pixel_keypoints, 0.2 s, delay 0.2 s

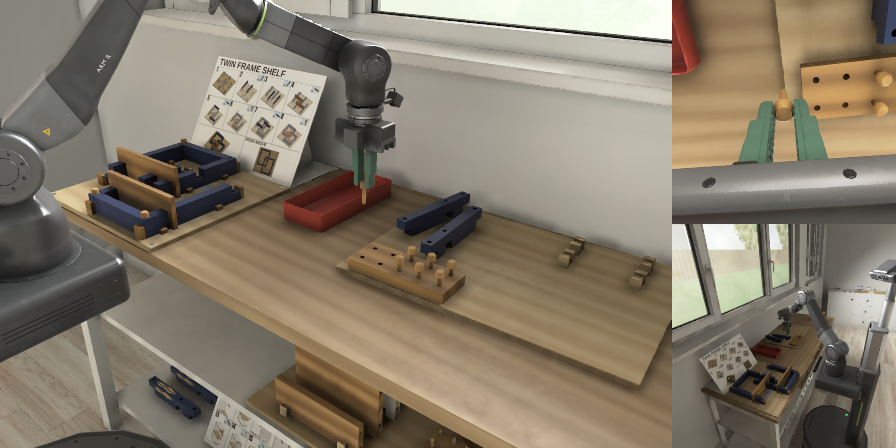R 55 -86 1175, 1 89 45, 77 28 -57, 15. Base. Camera 609, 0 -90 -44

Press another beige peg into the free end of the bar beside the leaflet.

R494329563491411556498414564 B500500500
